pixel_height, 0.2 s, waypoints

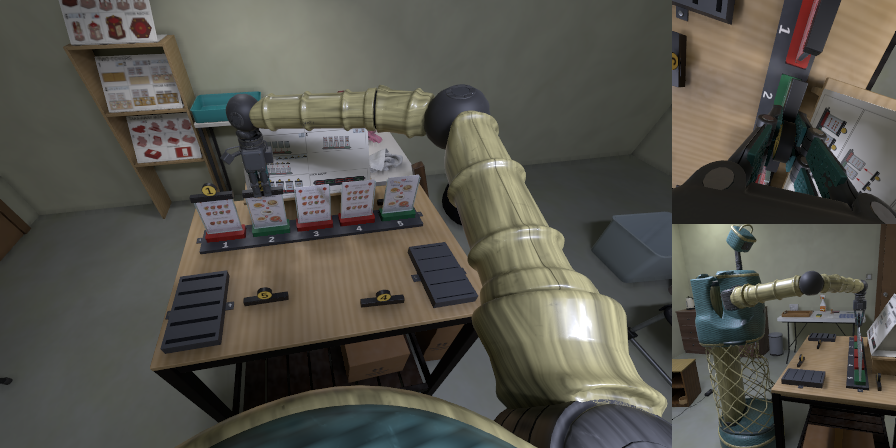R -223 511 684, 0 100 0, -17 0 99, 15. Base. Head -19 44. Camera 673, 0 69 72, 100 0 0

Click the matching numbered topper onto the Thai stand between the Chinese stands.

R261188160500500500521 B500500500
